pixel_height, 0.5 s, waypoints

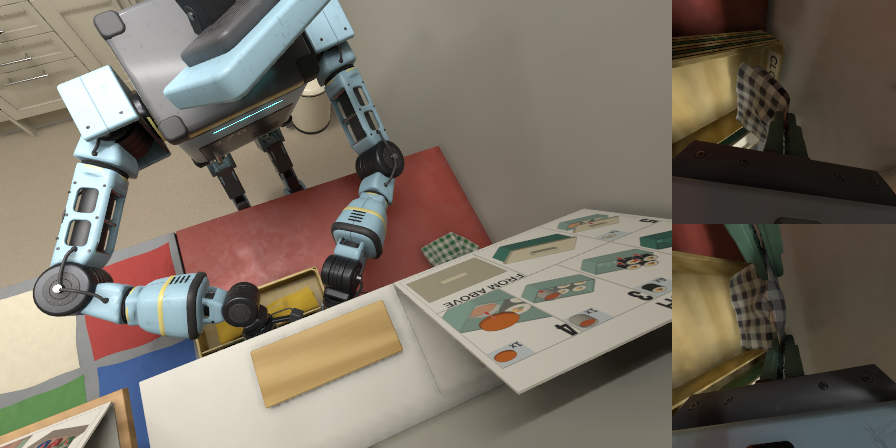R -67 807 -77, 46 57 -69, 21 -82 -54, 5. L 22 803 -46, -9 52 -85, 20 -83 -53, 4. Base. Camera 964, 4 94 33, 100 -4 0

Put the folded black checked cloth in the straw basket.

R298393136499500500495 L337378140498500499496
